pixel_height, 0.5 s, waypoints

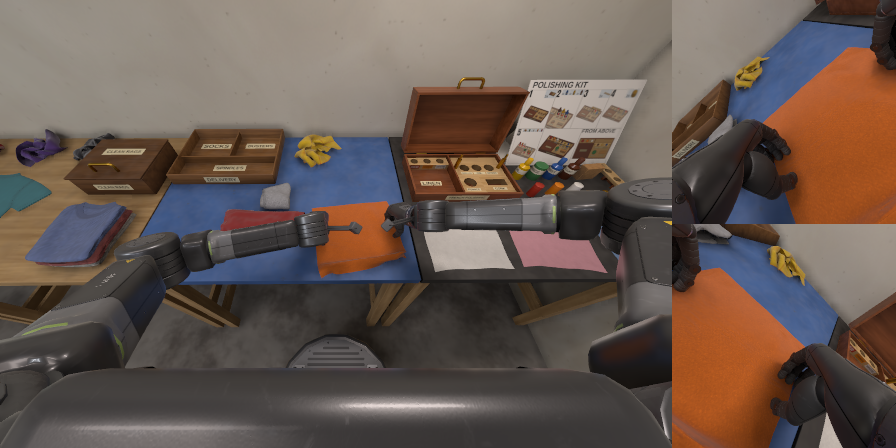R 185 609 410, 0 100 -1, -25 1 97, 28, tips 14 25 124, 21 68 125, 4 68 125, -13 69 121, -28 70 109. L -42 609 381, 1 100 0, 3 0 -100, 26, tips 15 -27 125, 21 -68 126, 4 -68 125, -13 -68 122, -28 -70 110. Base. Head 0 54. Camera 624, 0 82 58, 100 0 0

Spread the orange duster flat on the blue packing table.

R391229011499500500486t500507500i500493500m500493500r500493500l500491500 L322236012499500500482t500491500i500512499m500509500r500509500l500510500 B500500500
